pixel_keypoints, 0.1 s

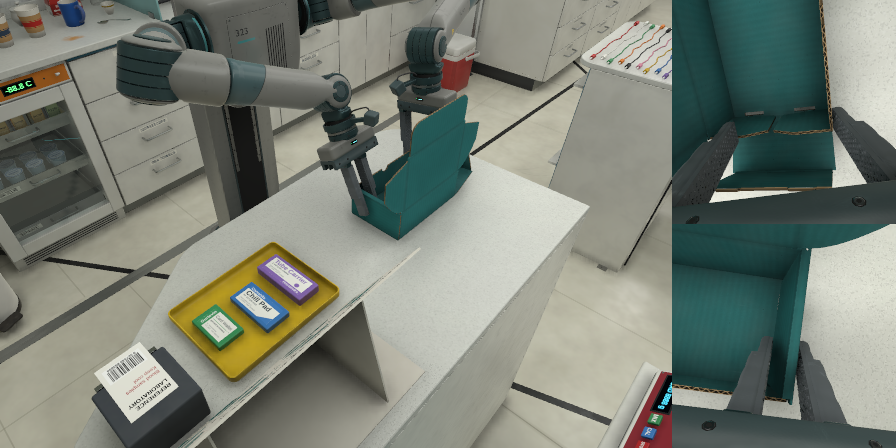R 72 -39 1053, 33 86 38, -69 50 -52, 25. L 216 -158 1133, 12 82 56, -71 -33 63, 101. Base. Camera 718, -2 -74 -67

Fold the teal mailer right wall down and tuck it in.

R513403499534473495525481504 L590334504570395503609415510 B500500500
